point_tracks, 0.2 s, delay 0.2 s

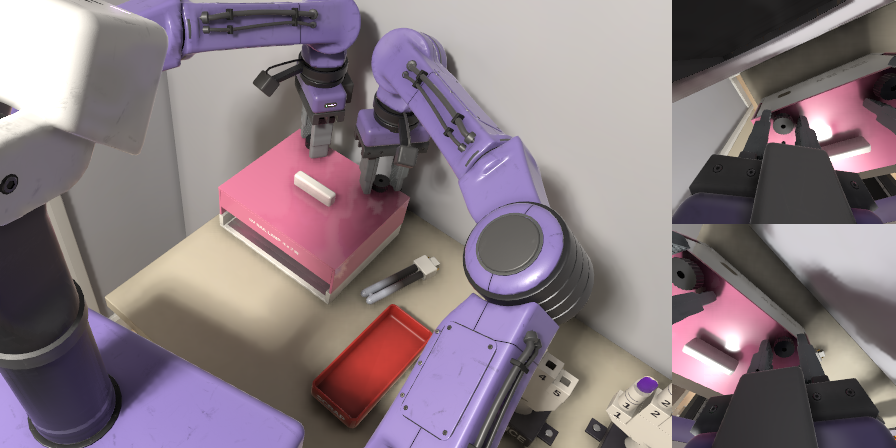R 68 -65 918, -11 65 75, 96 -11 24, 37. L -34 -132 963, -11 65 76, 31 75 -59, 37. Base. Camera 749, 11 -65 -75
0: (395.1, 117.7, 0.828)
1: (362.0, 181.6, 0.911)
2: (398.1, 178.0, 0.925)
10: (320.4, 75.9, 0.872)
11: (318.8, 151.2, 0.946)
12: (308.5, 127.1, 0.980)
base: (0.000, 0.000, 0.000)

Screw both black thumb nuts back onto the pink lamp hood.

0: (394.6, 117.3, 0.828)
1: (376.7, 192.9, 0.900)
2: (383.0, 167.1, 0.937)
10: (320.5, 75.4, 0.872)
11: (331.3, 141.9, 0.963)
12: (295.6, 135.3, 0.963)
